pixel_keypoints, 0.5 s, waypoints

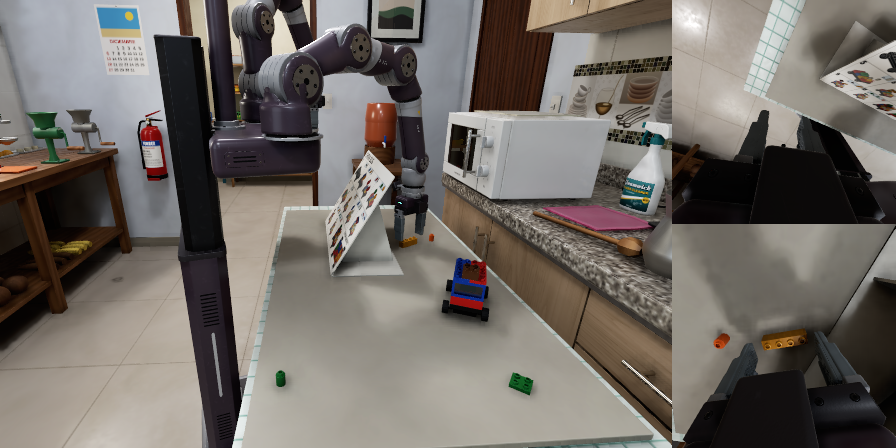R 229 29 1116, 0 94 35, -82 20 -53, 78. L -88 -354 1322, -1 94 34, 33 33 -89, 40. Base. Camera 1262, 1 -94 -34

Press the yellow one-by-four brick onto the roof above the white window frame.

R574467507582516507559527507 L475305500 B500500500
